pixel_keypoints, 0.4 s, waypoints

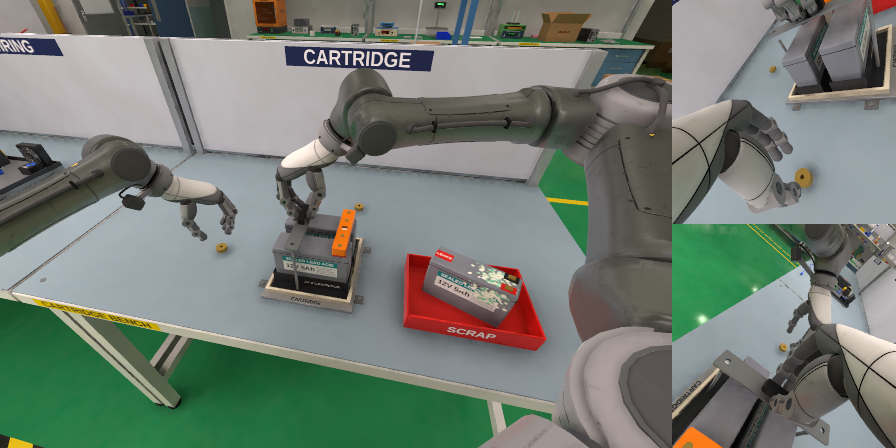R -65 -24 549, 0 77 64, -99 -8 10, 9, tips 16 37 134, 25 62 136, 6 61 136, -11 60 131. L -278 17 642, 0 77 63, -84 35 -42, 36, tips 14 -25 134, 25 -77 135, 6 -77 135, -11 -77 132. Base. Head -24 39. Camera 484, 0 -77 -63

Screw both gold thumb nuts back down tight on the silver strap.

R461406516471488515461487513t499523491i498488496m500494498r500494497 L368467548372533545393522539t500498500i500503500m500503500r500504500 B500500500 E501500
